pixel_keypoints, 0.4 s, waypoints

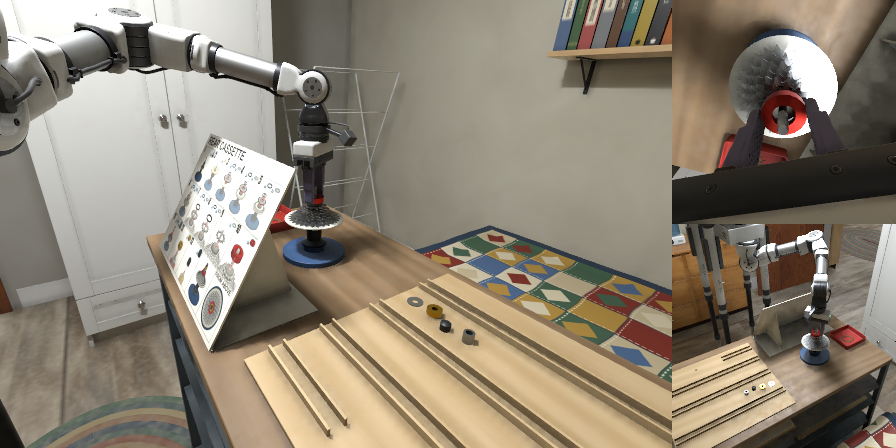R -49 -67 760, -3 93 37, -35 34 -88, 43. Base. Camera 377, 3 -93 -38

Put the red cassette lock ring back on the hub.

R478376503482451497473461509 B500500500
